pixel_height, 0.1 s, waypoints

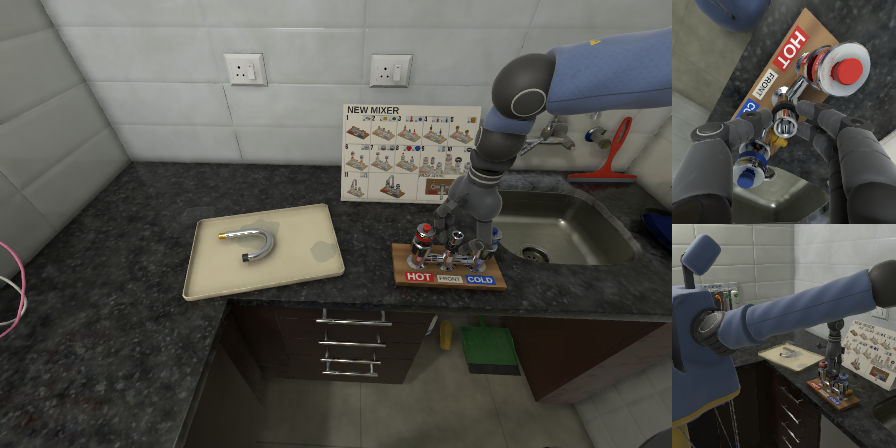R 286 510 468, 0 100 0, -51 -1 86, 29, tips 0 -27 176, 15 25 178, -15 24 178. Base. Head -6 44. Camera 619, 0 70 72, 100 0 0

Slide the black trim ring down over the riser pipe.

R456239110499500500499t500499500i500501500m500501500 B500500500 E505501
